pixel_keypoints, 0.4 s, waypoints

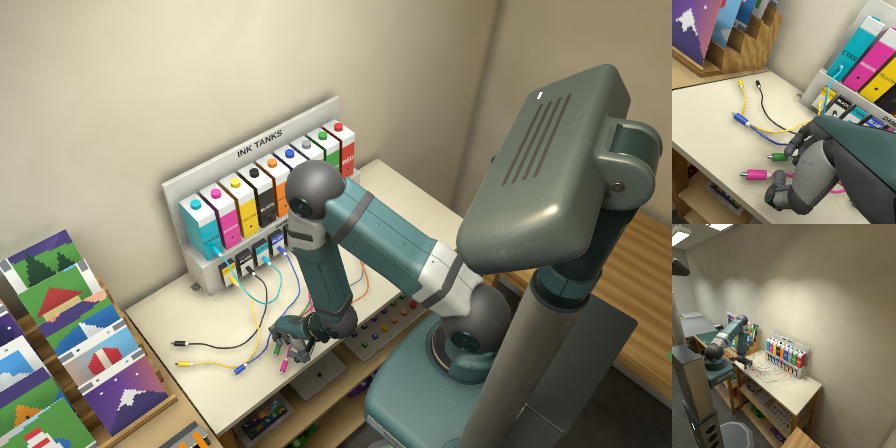R -121 305 1306, -18 77 61, -72 -53 45, 14, tips 17 27 106, 17 67 107, 6 44 74. Base. Camera 1197, 1 -68 -74

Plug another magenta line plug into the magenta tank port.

R451645495454697500445688497t500500500i500500500m500500500 B500500500
